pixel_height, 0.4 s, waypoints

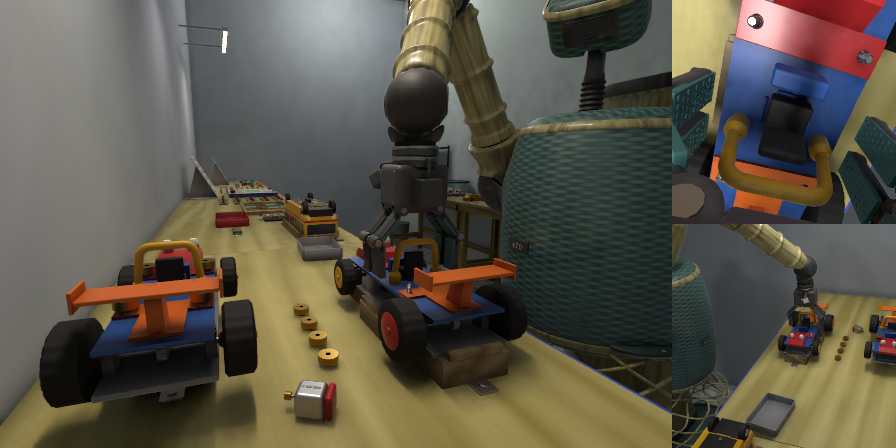R 109 156 513, 0 100 0, 95 0 31, 103. Camera 246, 0 18 98, 100 0 0

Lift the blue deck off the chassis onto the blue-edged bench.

R410275075
